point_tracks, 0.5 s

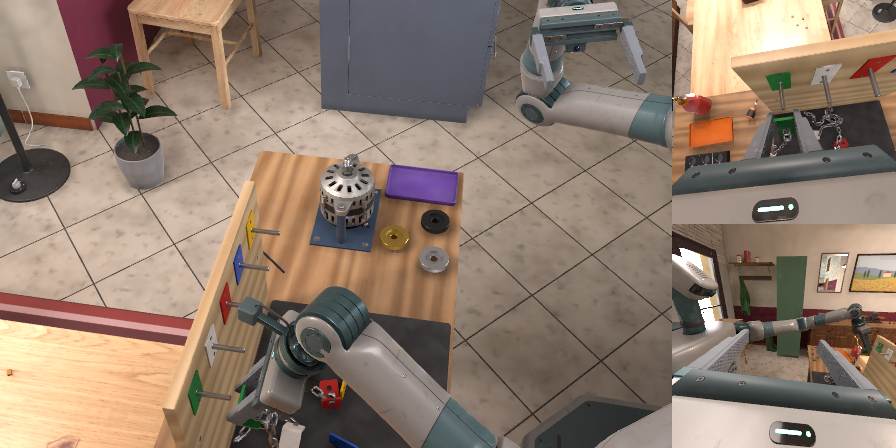R 408 -231 1124, -3 78 -63, -99 6 12, 128. L -134 253 1009, -50 53 68, 17 -72 67, 35. Base. Camera 1203, 0 -68 -73
0: (578.7, 30.9, 1.199)
1: (641.8, 72.8, 1.115)
2: (545.2, 80.9, 1.132)
10: (278.4, 368.9, 0.926)
11: (245.3, 384.6, 1.027)
12: (235.5, 418.9, 0.990)
base: (0.000, 0.000, 0.000)

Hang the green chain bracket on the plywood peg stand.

0: (578.8, 30.8, 1.199)
1: (642.0, 72.8, 1.115)
2: (545.3, 80.8, 1.132)
10: (268.1, 365.9, 0.929)
11: (235.1, 385.0, 1.026)
12: (226.8, 412.9, 0.996)
